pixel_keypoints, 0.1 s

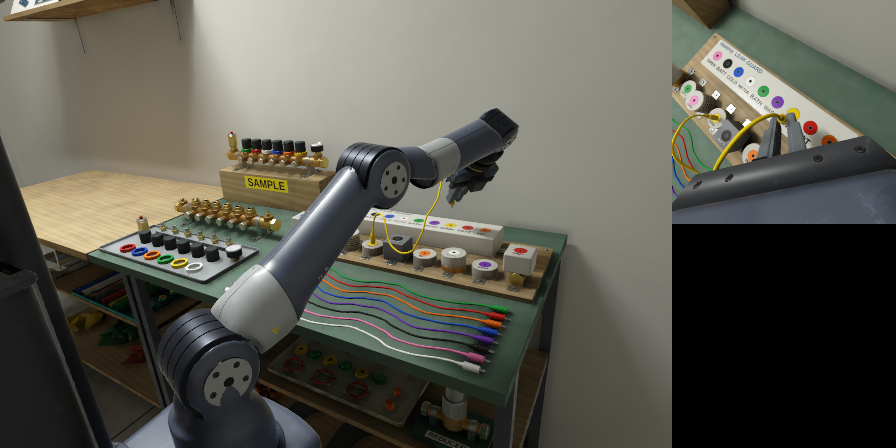R 289 -66 1062, -15 55 82, 94 -19 29, 12. Base. Camera 1362, -8 -93 -37

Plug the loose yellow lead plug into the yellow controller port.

R634427531612474530619471526 B500500500
